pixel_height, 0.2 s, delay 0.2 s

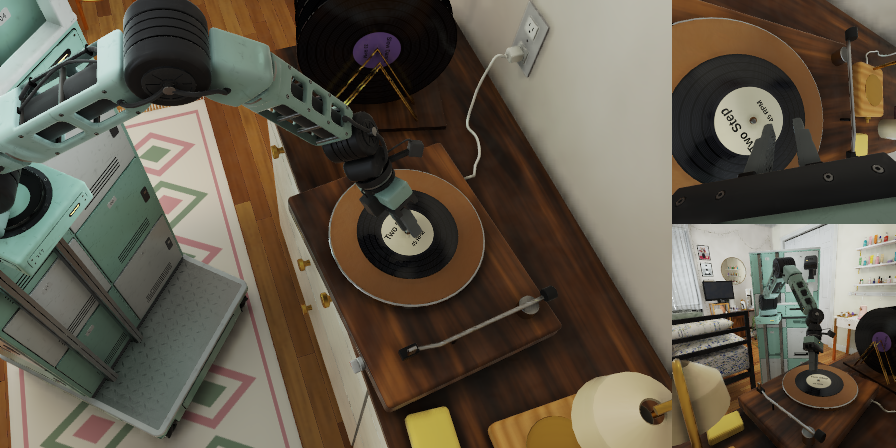R 157 943 529, 52 80 -29, 46 -55 -70, 24. Camera 1090, 2 87 49, 100 -2 0

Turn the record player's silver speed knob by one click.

R382251144546530495497
